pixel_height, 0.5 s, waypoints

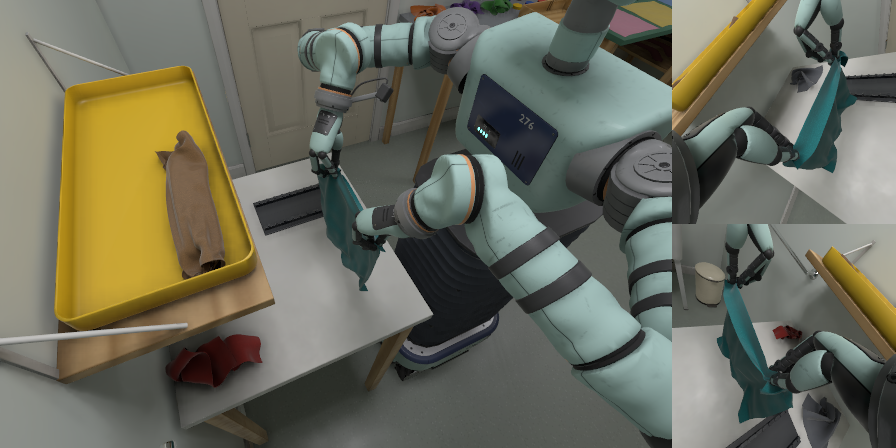R 5 454 460, 16 99 -1, -56 8 -82, 0, tips 13 33 105, 21 41 105, 3 42 105. L 76 454 301, 11 99 13, 99 -9 -13, 0, tips 14 -33 106, 14 -45 106, 4 -41 104. Base. Camera 709, 2 80 59, 100 -3 0

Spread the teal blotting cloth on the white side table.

R325181230500500500500t502518493i495489496m501495497 L366252230500500500500t500480492i502514495m500504498 B500500500
